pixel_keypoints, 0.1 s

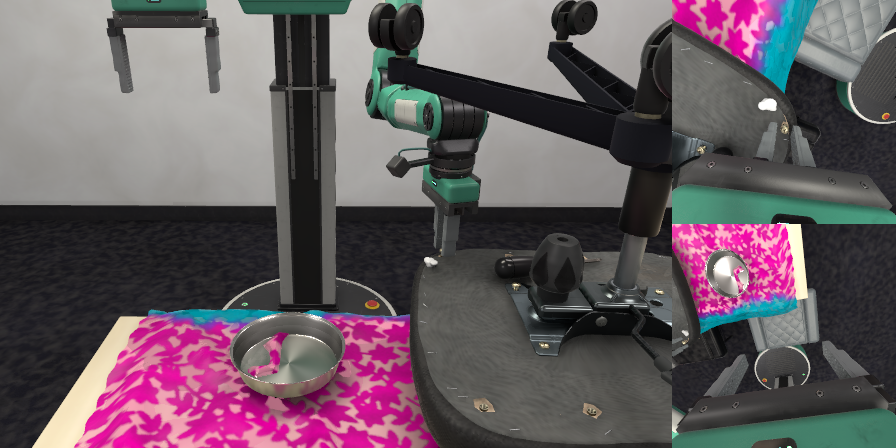R -228 -193 725, 0 91 41, -100 0 1, 110. L 175 33 848, 1 92 40, -20 -39 90, 22. Camera 465, 0 -91 -41

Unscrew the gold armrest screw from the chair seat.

R323149500381289500288289500 L613425501608522501606539502
